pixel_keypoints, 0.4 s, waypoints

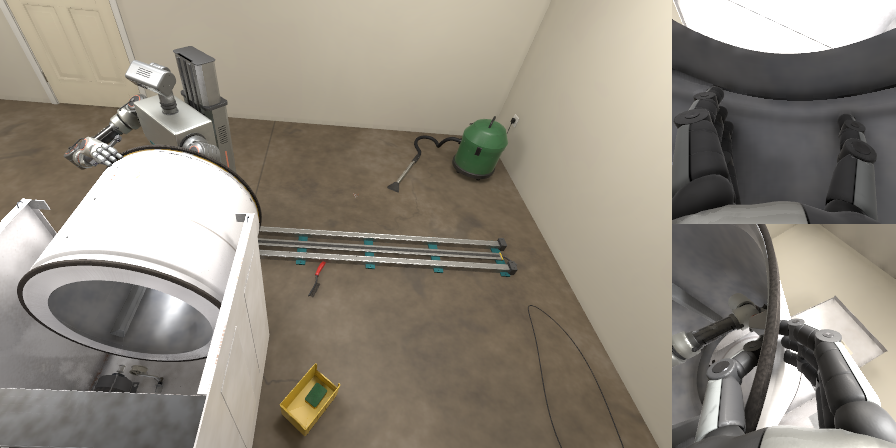R -824 -235 1287, 75 33 -58, -35 -55 -76, 9, tips 0 -22 146, 23 -6 140, 0 4 144, -23 3 144. L -534 97 1008, 3 45 -89, 94 30 18, 126, tips 0 75 145, 23 -74 147, 0 -74 147, -23 -72 149. Base. Camera 1725, 8 -69 -72

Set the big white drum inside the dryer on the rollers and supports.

R268393500282404496277399503t500538480i500499499m500486493r500487493 L333514495342553493291532494t500501500r500481485 B500500500
